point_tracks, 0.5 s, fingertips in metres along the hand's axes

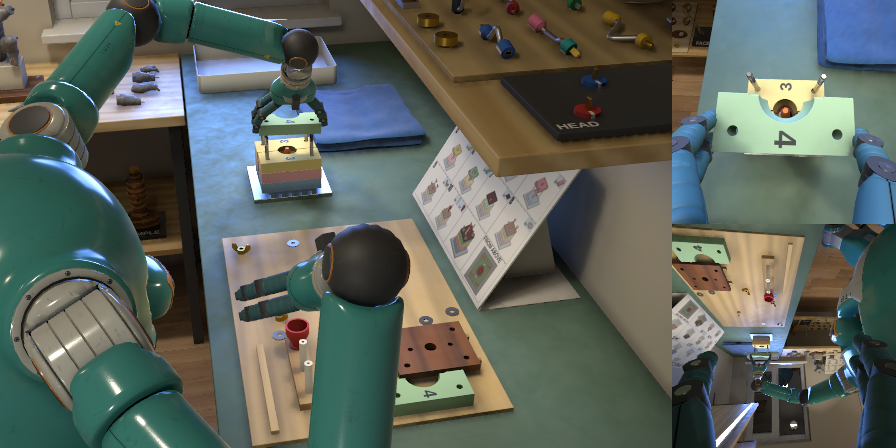R -29 76 927, -23 17 96, -95 17 -26, 126, tips 0 -75 146, 12 74 147, -12 74 147. L -98 -212 1720, -13 46 88, 98 -6 18, 125, tips 0 73 146, 12 -69 146, -12 -69 146. Base. Camera 877, 0 -86 -52
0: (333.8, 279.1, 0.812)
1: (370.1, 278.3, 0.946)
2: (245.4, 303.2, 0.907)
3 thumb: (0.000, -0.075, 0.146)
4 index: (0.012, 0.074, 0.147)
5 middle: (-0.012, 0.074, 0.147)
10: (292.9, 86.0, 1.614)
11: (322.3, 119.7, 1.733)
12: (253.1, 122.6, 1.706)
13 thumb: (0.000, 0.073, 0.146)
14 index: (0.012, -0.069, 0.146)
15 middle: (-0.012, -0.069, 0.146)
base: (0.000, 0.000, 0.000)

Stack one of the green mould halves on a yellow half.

0: (333.6, 279.1, 0.812)
1: (369.9, 278.3, 0.946)
2: (245.1, 303.2, 0.907)
10: (293.6, 98.6, 1.628)
11: (319.3, 131.3, 1.745)
12: (257.7, 134.0, 1.722)
13 thumb: (0.000, 0.036, 0.153)
14 index: (0.012, -0.039, 0.150)
15 middle: (-0.012, -0.040, 0.150)
